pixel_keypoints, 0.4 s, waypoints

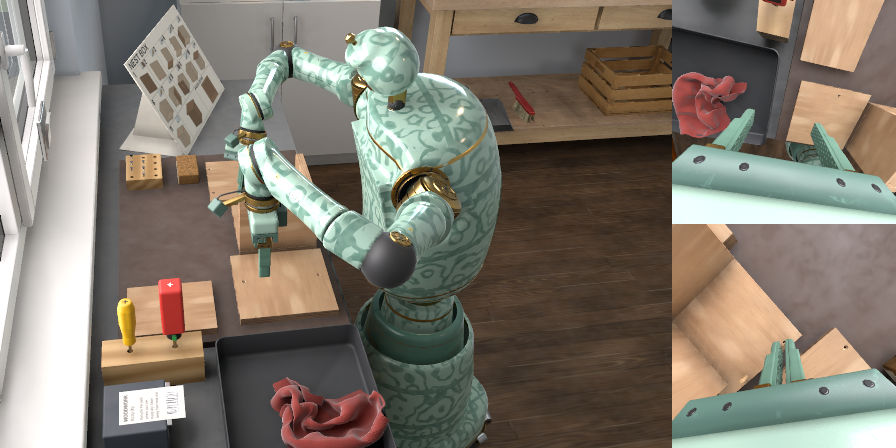R -225 -83 1996, -17 94 28, -95 -23 19, 6. L -141 61 1550, -6 80 59, -18 -59 78, 80. Base. Camera 1215, 6 -80 -59

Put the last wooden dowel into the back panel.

R416384504412456504405453504 L426469500423522500428571500 B500500500
